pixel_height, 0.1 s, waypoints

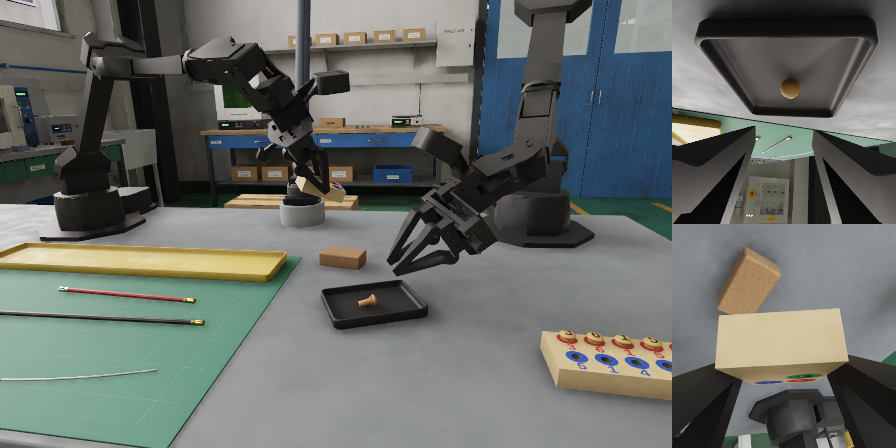R -26 118 647, 46 84 29, -29 -17 94, 44. L 72 194 490, -80 60 -7, 10 2 -99, 32. Camera 255, -1 28 96, 100 3 0

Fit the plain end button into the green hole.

R324176139504500500491 L411265055498501488500
